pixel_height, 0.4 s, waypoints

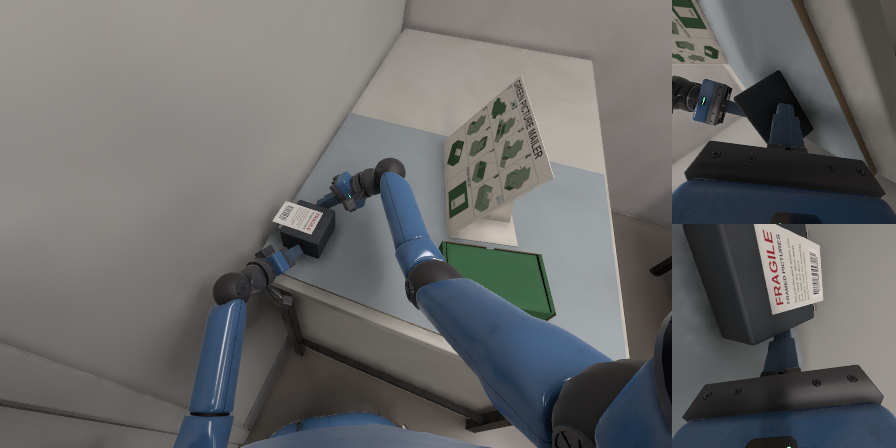R -41 693 581, -77 63 9, -60 -77 24, 0. L -103 716 440, 48 49 72, -72 70 0, 0. Base. Camera 763, 0 80 59, 100 0 0

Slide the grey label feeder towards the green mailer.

R319202084498498501500 L296242072503500499500 B500500500
